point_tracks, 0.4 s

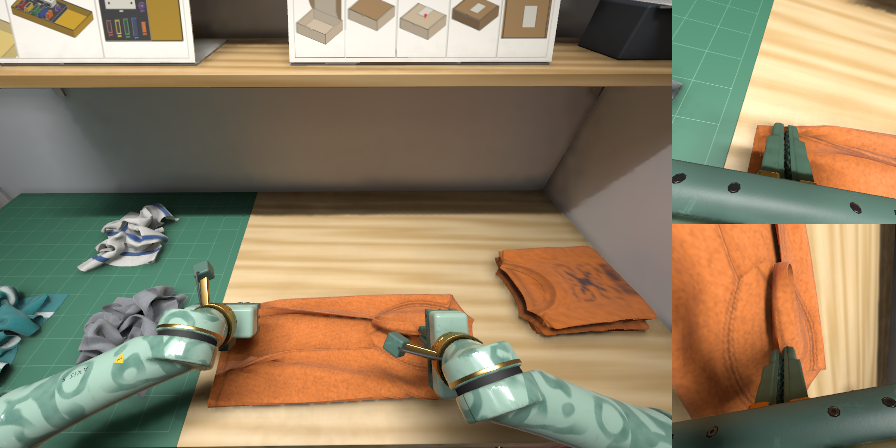R 161 197 506, 0 14 99, -1 -99 14, 3. L -185 167 563, 0 10 100, 100 0 0, 3. Base. Head 0 43. Camera 1316, 0 -73 -68
0: (453.2, 354.8, 0.387)
1: (425.9, 340.5, 0.504)
2: (425.2, 326.7, 0.507)
10: (216.0, 322.3, 0.444)
11: (247.2, 307.3, 0.563)
12: (235.4, 307.3, 0.563)
base: (0.000, 0.000, 0.000)
head: (0.001, 0.750)

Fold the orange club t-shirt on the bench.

0: (450.8, 366.9, 0.395)
1: (424.2, 347.0, 0.513)
2: (423.6, 333.1, 0.515)
10: (217.0, 330.1, 0.447)
11: (248.2, 310.3, 0.567)
12: (235.8, 310.3, 0.567)
head: (0.002, 0.751)
